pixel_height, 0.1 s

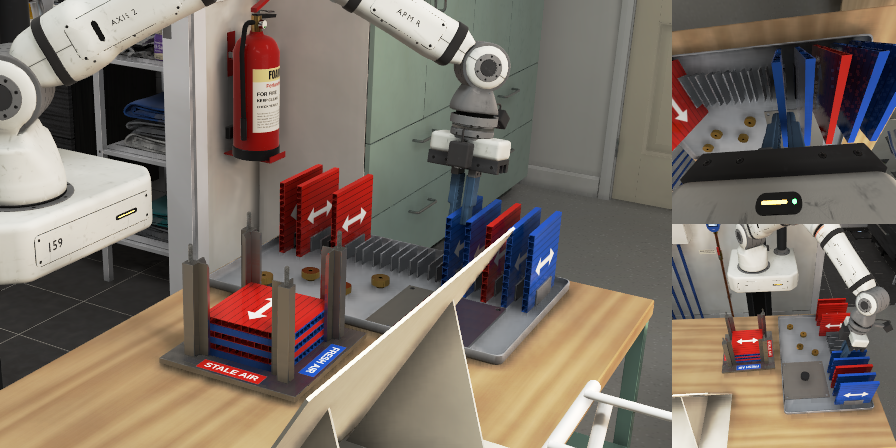R 201 528 1463, -9 98 -15, 87 0 -50, 8. Base. Camera 643, 1 35 94, 100 -3 0

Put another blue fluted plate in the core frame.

R460209123500500500497 B500500500
